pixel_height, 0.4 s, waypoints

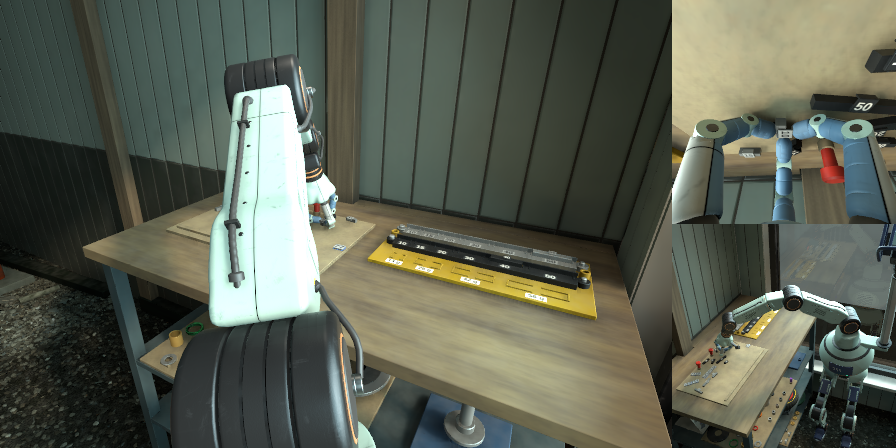R -25 401 939, 22 93 28, -41 -17 89, 16, tips 0 -18 132, 15 10 132, -9 6 133. Base. Camera 414, 0 40 92, 100 0 0

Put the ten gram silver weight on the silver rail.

R325221012500500500495t500503499i497498498m504498498
